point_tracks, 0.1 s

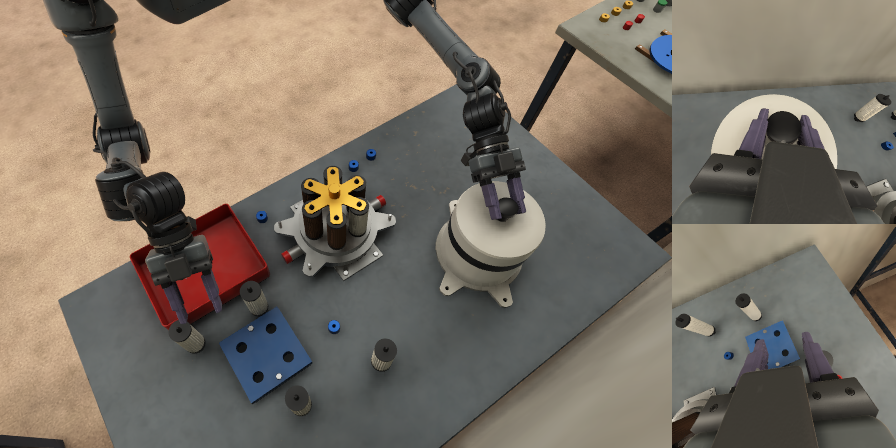R -239 149 767, 24 92 32, -94 29 -15, 50. L 355 -27 905, 23 97 -3, -97 22 -11, 43. Base. Camera 994, -1 -48 -88
0: (174.7, 246.1, 0.729)
1: (218.6, 301.5, 0.772)
2: (178.8, 314.4, 0.762)
10: (492.7, 153.6, 0.909)
11: (492.3, 213.2, 0.901)
12: (520.6, 206.5, 0.909)
base: (0.000, 0.000, 0.000)

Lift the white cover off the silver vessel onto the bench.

0: (175.1, 246.3, 0.728)
1: (219.0, 301.7, 0.771)
2: (179.2, 314.7, 0.761)
10: (493.0, 153.6, 0.909)
11: (490.3, 213.6, 0.901)
12: (523.1, 205.9, 0.910)
